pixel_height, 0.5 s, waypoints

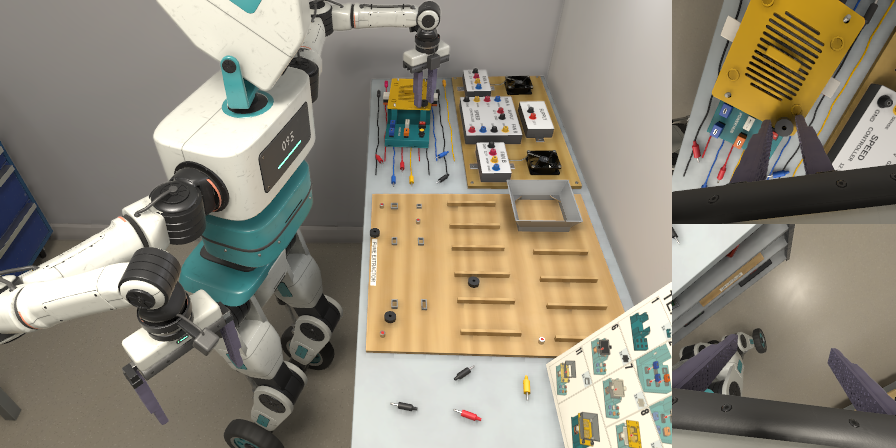R -262 763 445, 0 100 0, -74 0 -68, 128. L 210 889 1447, 0 100 0, 88 0 48, 33. Base. Camera 993, -4 69 72, 100 6 0

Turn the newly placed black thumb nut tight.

R198384229 L423099104500374500500 B500500500
